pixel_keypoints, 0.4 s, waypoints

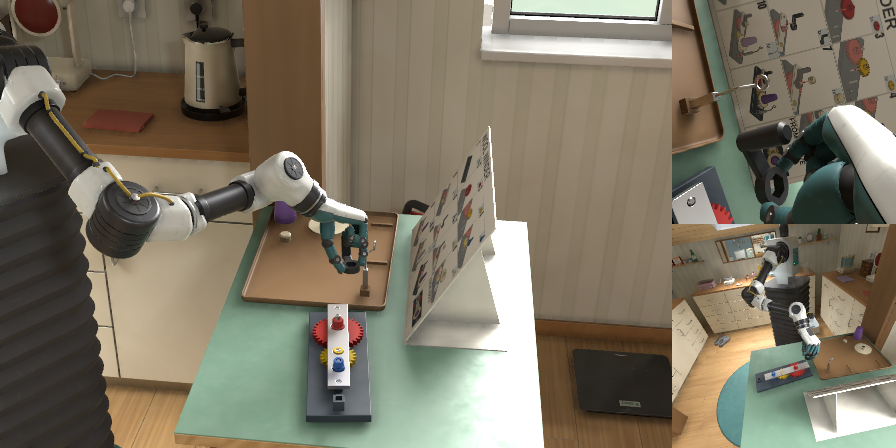R 30 71 1855, 22 96 18, 86 -28 42, 18, tips 14 22 124, 15 65 125, 7 45 62, -10 44 55, -22 42 50. Base. Camera 1130, 0 -87 -50

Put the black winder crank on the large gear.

R502466498510562500521556496t501513497i502487496m500500500r500500501l500500500 B512525479
